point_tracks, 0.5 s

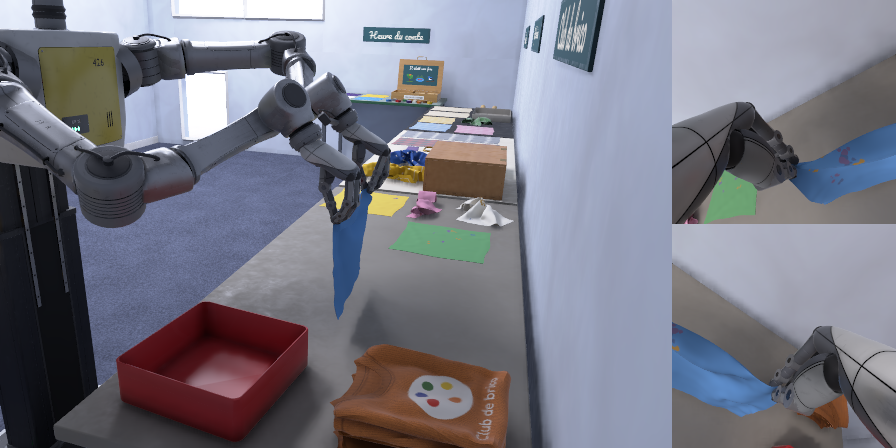R 6 -19 1052, -3 95 32, 94 14 -31, 0, tips 17 42 134, 26 53 135, 4 53 136, -11 51 132. L 78 -87 1255, -4 94 33, -100 -6 7, 0, tips 17 -41 135, 26 -52 135, 9 -55 137, -11 -52 131. Base. Camera 586, 3 -94 -33
0: (340.1, 152.4, 1.013)
1: (333.2, 212.6, 1.055)
2: (342.9, 213.9, 1.049)
3: (0.017, 0.042, 0.134)
4: (0.026, 0.053, 0.135)
5: (0.004, 0.053, 0.136)
6: (-0.011, 0.051, 0.132)
10: (371.4, 133.9, 1.215)
11: (364.1, 185.2, 1.255)
12: (372.7, 185.7, 1.254)
13: (0.017, -0.041, 0.135)
14: (0.026, -0.052, 0.135)
15: (0.009, -0.055, 0.137)
16: (-0.011, -0.052, 0.131)
base: (0.000, 0.000, 0.000)

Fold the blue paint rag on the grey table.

0: (332.0, 167.3, 1.027)
1: (325.9, 226.2, 1.070)
2: (335.4, 227.5, 1.063)
3: (0.021, 0.074, 0.119)
4: (0.020, 0.035, 0.126)
5: (0.005, 0.043, 0.130)
6: (-0.011, 0.052, 0.132)
10: (364.8, 146.7, 1.230)
11: (358.0, 197.1, 1.270)
12: (366.5, 197.5, 1.268)
13: (0.021, -0.076, 0.118)
14: (0.019, -0.034, 0.126)
15: (0.006, -0.043, 0.130)
